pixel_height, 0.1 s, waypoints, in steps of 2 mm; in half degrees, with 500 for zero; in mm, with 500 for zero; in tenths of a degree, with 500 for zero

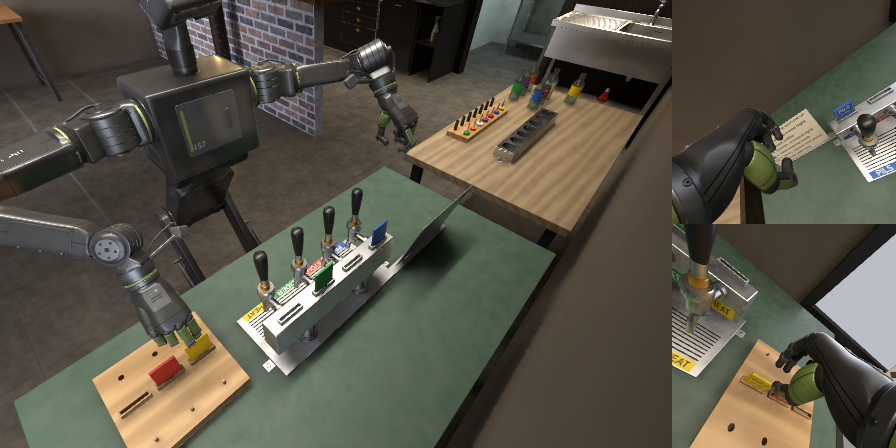R -285 642 349, 1 100 0, 73 -1 -69, 20, tips 15 29 124, 24 64 126, 6 64 126, -10 40 66, -22 39 60. L 161 451 763, -1 100 -1, -74 0 68, 17, tips 17 -24 106, 17 -70 108, 6 -43 74, -10 -40 66, -21 -40 59. Base. Camera 1590, 2 69 73, 100 -3 0

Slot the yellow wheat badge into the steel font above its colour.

R187333469500500500499t500500500i500500500m500500500r500500500l501500499 L392149570500500500501t500501500i499500499m500500500r500500500l500500500 B500500500
